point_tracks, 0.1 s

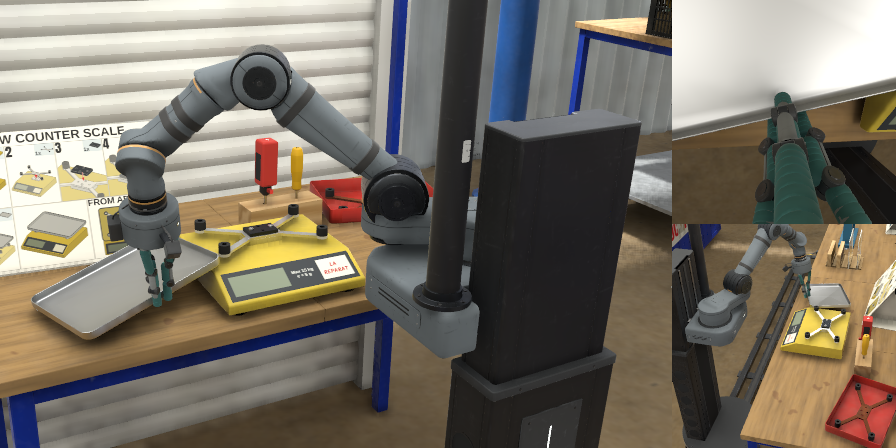R -322 130 1532, -2 82 57, 23 -55 80, 11. Base. Camera 768, 3 -93 -37
0: (152.3, 241.2, 1.463)
1: (155.7, 299.4, 1.520)
2: (162.5, 288.8, 1.545)
base: (0.000, 0.000, 0.000)

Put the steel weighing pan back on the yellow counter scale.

0: (155.3, 235.3, 1.461)
1: (156.7, 292.1, 1.520)
2: (161.3, 285.4, 1.537)
base: (0.000, 0.000, -0.001)
